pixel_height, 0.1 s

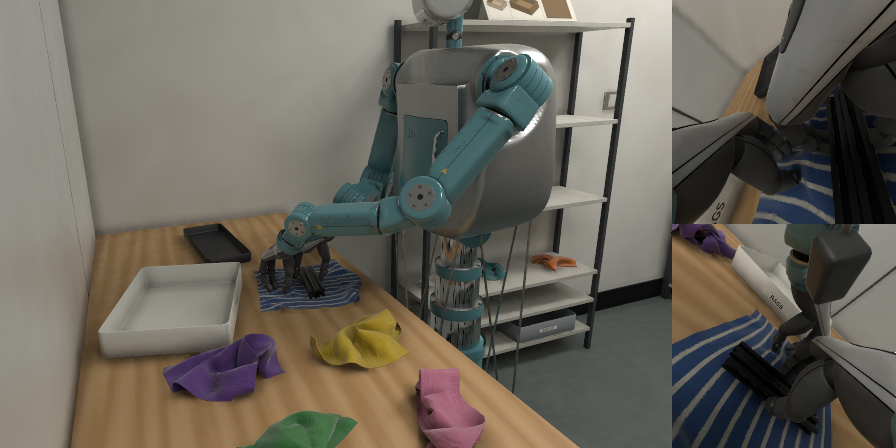R -73 507 1232, -2 100 -1, -98 -3 -22, 35, tips 15 23 124, 21 73 126, 4 74 125. L -151 518 1194, 0 100 0, 77 0 -64, 25, tips 16 -29 124, 21 -68 125, 4 -69 125. Base. Camera 532, -1 29 96, 100 2 0

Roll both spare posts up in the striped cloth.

R312273033500500501485t501517496i499488497m500495499 L279288011500500500503t500503501i500500500m500500500 B500500500
